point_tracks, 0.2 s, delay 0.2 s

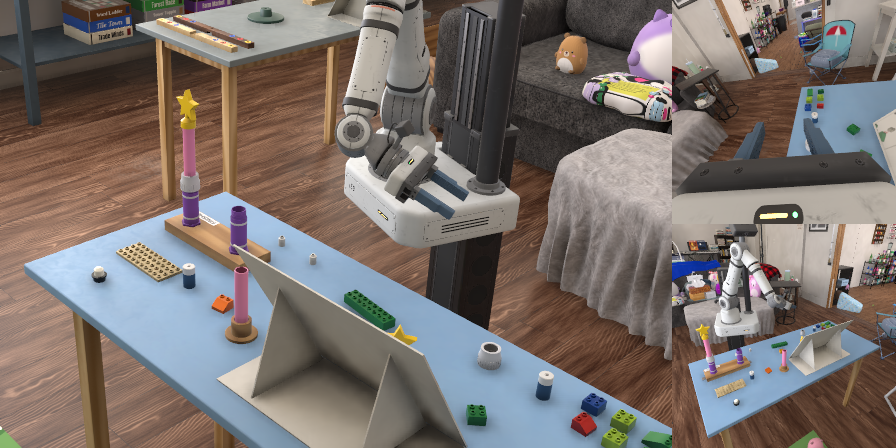R 217 -39 1689, 82 56 -15, -49 53 -70, 55. Camera 1035, 5 -88 -47
0: (399.2, 165.6, 1.707)
1: (461.3, 191.3, 1.715)
2: (445.0, 212.3, 1.663)

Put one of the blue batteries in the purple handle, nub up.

0: (442.4, 183.0, 1.671)
1: (495.2, 226.4, 1.681)
2: (472.3, 243.9, 1.633)
